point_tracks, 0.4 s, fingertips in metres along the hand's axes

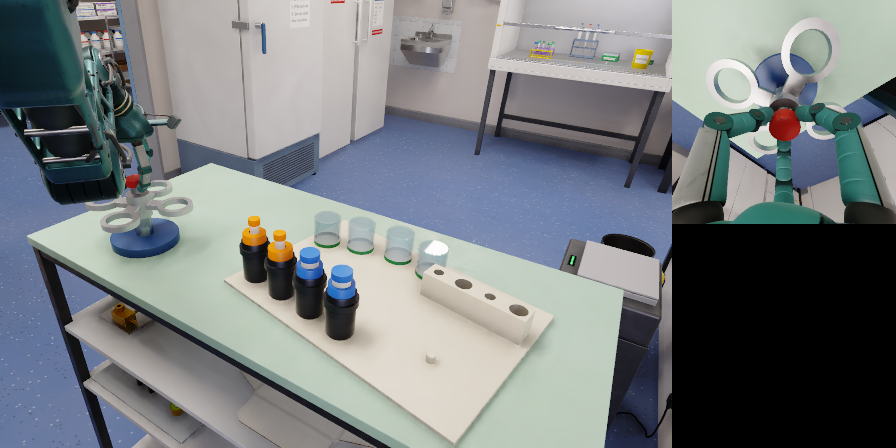R -410 -86 931, -4 88 48, -20 46 -86, 29, tips 0 -22 151, 21 12 151, -19 11 152. Base. Camera 528, 3 -88 -48
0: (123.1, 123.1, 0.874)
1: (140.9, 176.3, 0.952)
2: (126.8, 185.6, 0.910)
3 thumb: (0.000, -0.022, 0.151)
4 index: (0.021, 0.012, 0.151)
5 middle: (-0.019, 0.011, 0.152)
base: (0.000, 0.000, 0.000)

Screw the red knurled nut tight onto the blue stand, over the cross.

0: (122.7, 122.7, 0.873)
1: (142.9, 179.2, 0.938)
2: (125.0, 181.7, 0.924)
3 thumb: (0.000, -0.006, 0.143)
4 index: (-0.002, -0.001, 0.138)
5 middle: (0.005, -0.003, 0.138)
